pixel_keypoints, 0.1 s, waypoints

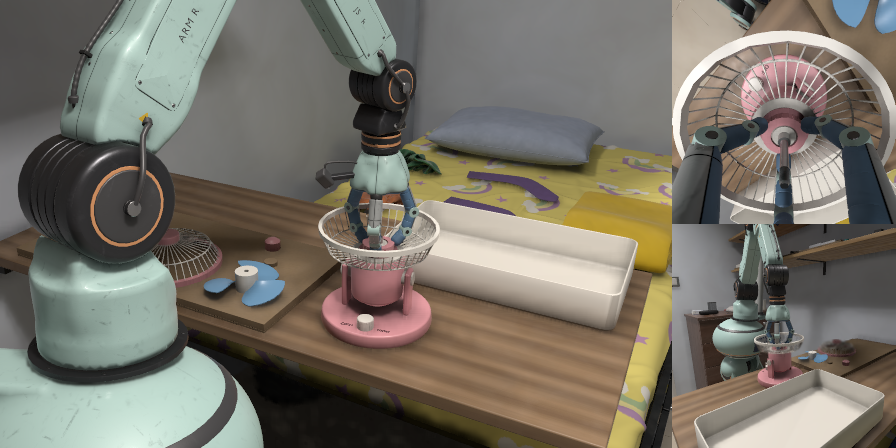R 67 25 1125, 0 91 41, 19 -40 90, 43, tips 0 -29 146, 26 15 146, -26 14 146. Base. Camera 628, 0 -91 -41

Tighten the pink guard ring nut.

R543417500535532509547514493t500518492i477486489m521488490 B500500500
